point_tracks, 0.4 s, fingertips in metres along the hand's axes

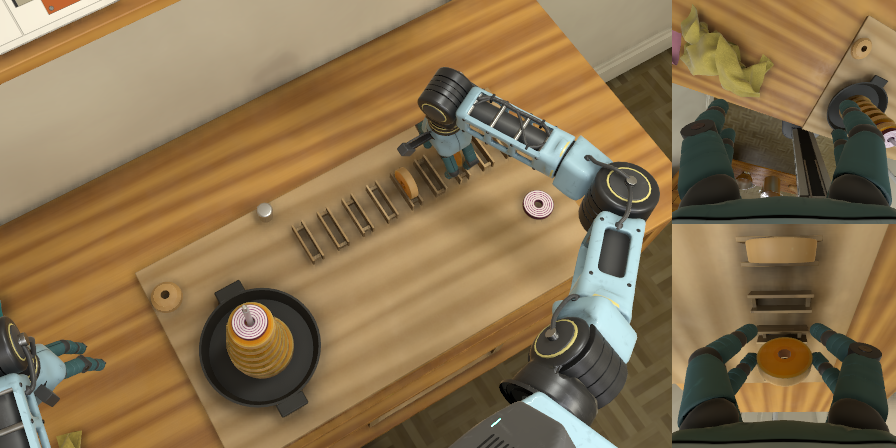R 199 -128 1494, 13 32 94, -50 -80 34, 54, tips 19 -35 131, 19 35 131, -19 39 131, -19 -38 131. L -381 229 1120, 2 39 92, 62 -72 30, 112, tips 19 66 131, 19 -66 131, -19 -66 131, -19 66 131. Base. Camera 1408, -2 -39 -92
0: (445.2, 123.0, 1.381)
1: (457.2, 167.6, 1.481)
2: (434.7, 136.1, 1.506)
3 thumb: (0.019, -0.035, 0.131)
4 index: (0.019, 0.035, 0.131)
5 middle: (-0.019, 0.039, 0.131)
6 ring: (-0.019, -0.038, 0.131)
10: (20.0, 372.7, 1.010)
11: (87.4, 355.0, 1.140)
12: (16.8, 431.7, 1.101)
13 thumb: (0.019, 0.066, 0.131)
14 index: (0.019, -0.066, 0.131)
15 middle: (-0.019, -0.066, 0.131)
16 ring: (-0.019, 0.066, 0.131)
base: (0.000, 0.000, 0.000)

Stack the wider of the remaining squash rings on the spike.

0: (431.7, 104.5, 1.304)
1: (435.5, 159.4, 1.400)
2: (411.6, 126.9, 1.426)
3 thumb: (0.019, -0.035, 0.132)
5 middle: (-0.019, 0.028, 0.130)
6 ring: (-0.019, -0.028, 0.130)
10: (20.0, 373.0, 1.010)
11: (87.3, 355.1, 1.140)
12: (16.8, 431.7, 1.101)
